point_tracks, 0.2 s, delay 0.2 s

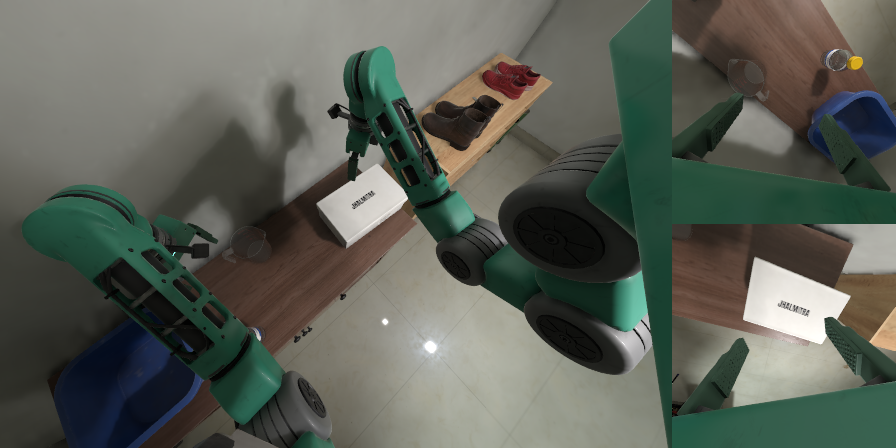R 62 -181 636, 0 36 93, 33 -88 34, 104. L -313 87 508, 0 36 93, -33 88 -34, 104. Base. Camera 911, 0 -36 -93
0: (361.6, 127.2, 0.525)
1: (350.3, 177.1, 0.615)
2: (363.1, 142.8, 0.658)
10: (158.1, 247.7, 0.396)
11: (181.7, 288.2, 0.487)
12: (211.1, 236.7, 0.529)
base: (0.000, 0.000, 0.000)

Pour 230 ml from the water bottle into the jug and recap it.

0: (359.7, 139.5, 0.563)
1: (349.3, 184.7, 0.654)
2: (361.5, 151.9, 0.696)
10: (173.6, 253.0, 0.434)
11: (192.8, 289.5, 0.525)
12: (219.4, 241.4, 0.567)
